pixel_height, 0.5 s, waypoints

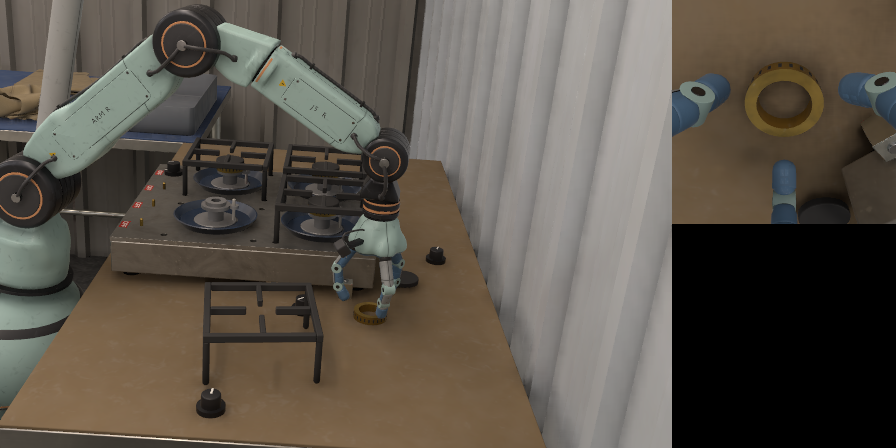R 105 620 1223, 0 100 0, -30 0 95, 75, tips 0 -45 147, 40 23 147, -39 23 147. Base. Camera 659, 3 37 93, 100 -7 0

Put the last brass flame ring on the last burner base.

R370309015500500500482t500509500i491495500m507496500 B500500500
